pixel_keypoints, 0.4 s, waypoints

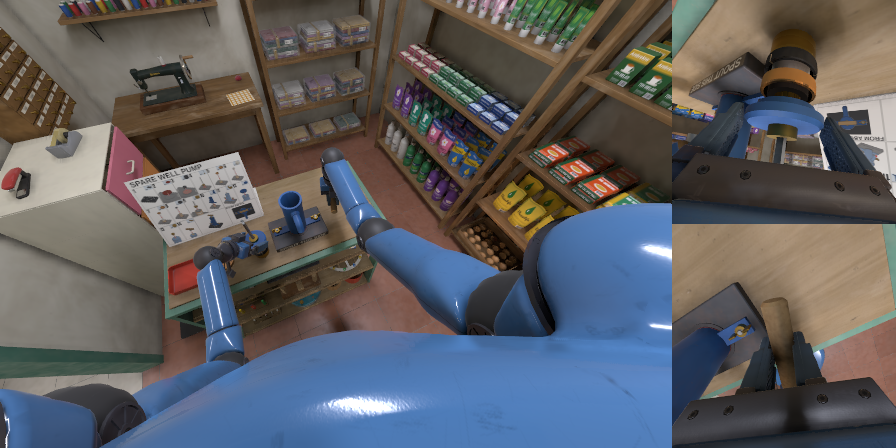R -11 -94 928, 0 54 84, 100 -8 4, 25. L -322 64 876, 26 -18 95, -93 -31 19, 94. Base. Camera 901, 0 -53 -85

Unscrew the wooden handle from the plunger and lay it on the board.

R500463577498488570503488569 L396536499405516499430530499 B500500500
